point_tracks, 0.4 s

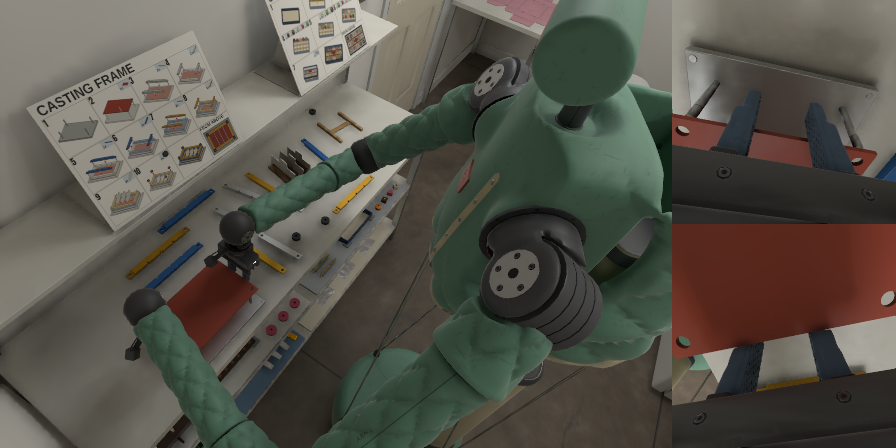R -279 145 1309, -13 65 75, -82 -50 29, 40. L -431 304 1166, -6 57 82, -82 -50 29, 41. Base. Camera 2027, 12 -62 -78
0: (237.1, 248.0, 1.219)
1: (246.3, 278.8, 1.300)
2: (230.7, 267.8, 1.317)
10: (155.0, 322.7, 1.068)
11: (159.0, 334.4, 1.175)
12: (175.8, 347.9, 1.157)
base: (0.000, 0.000, 0.000)

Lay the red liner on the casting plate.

0: (237.8, 247.5, 1.216)
1: (247.0, 278.4, 1.298)
2: (231.5, 267.5, 1.315)
10: (155.9, 321.9, 1.066)
11: (160.0, 333.8, 1.173)
12: (176.7, 347.4, 1.155)
